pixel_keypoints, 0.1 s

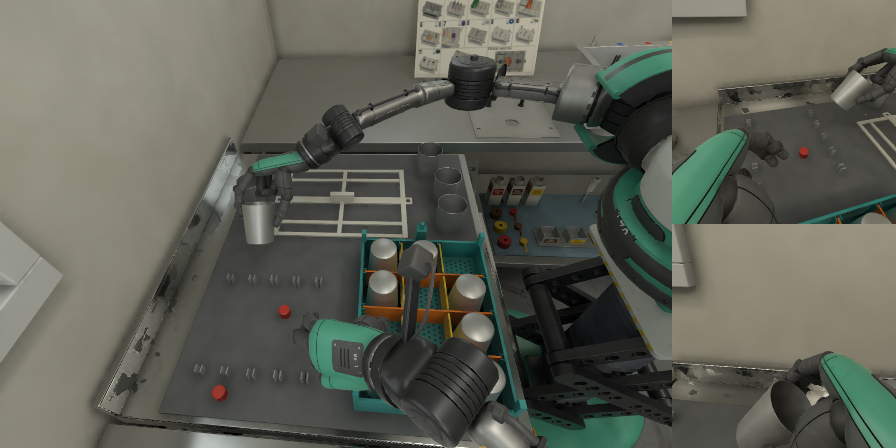R -144 -18 650, -28 93 22, -95 -31 9, 52, tips 15 12 124, 24 79 125, 6 79 125, -10 41 57, -22 41 51. L 15 138 485, 14 8 99, 99 -5 -14, 80, tips 15 1 124, 24 -94 125, 6 -94 126, -10 -40 66, -21 -39 59. Base. Camera 624, -7 -66 -74

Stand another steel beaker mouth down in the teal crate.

R453389489448492433420480443t502523497i499489499m500489498r500501499l500501499 L476695486531620482458624489t500500500i500500500m500500500r500500500l500500500
